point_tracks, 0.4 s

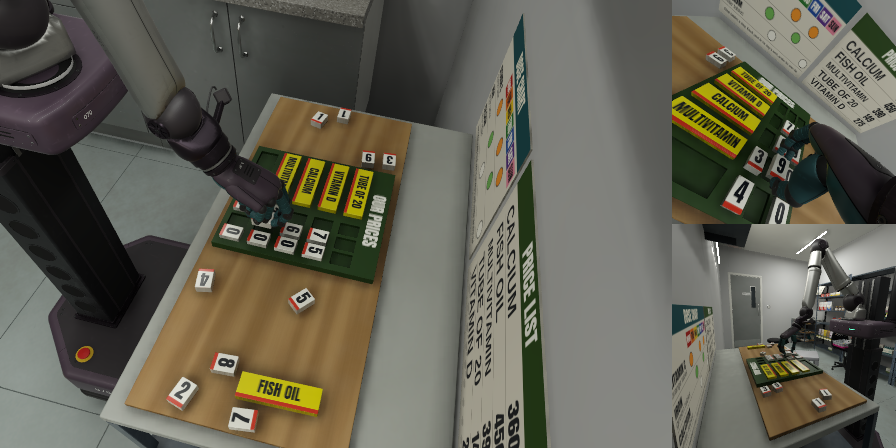R -128 -17 786, -7 61 79, 97 22 -8, 31, tips 15 24 124, 24 70 125, 7 70 125, -10 43 56, -22 42 51. Base. Camera 682, 7 -61 -79
0: (257.6, 165.2, 0.691)
1: (248.4, 210.3, 0.788)
2: (276.1, 216.7, 0.784)
3: (0.015, 0.024, 0.124)
4: (0.024, 0.070, 0.125)
5: (0.007, 0.070, 0.125)
6: (-0.010, 0.043, 0.056)
7: (-0.022, 0.042, 0.051)
base: (0.000, 0.000, 0.000)

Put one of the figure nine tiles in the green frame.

0: (258.3, 166.6, 0.696)
1: (253.0, 212.3, 0.792)
2: (272.7, 216.7, 0.789)
3: (0.017, 0.042, 0.119)
4: (0.023, 0.061, 0.123)
5: (0.006, 0.062, 0.122)
6: (-0.010, 0.042, 0.056)
7: (-0.021, 0.042, 0.051)
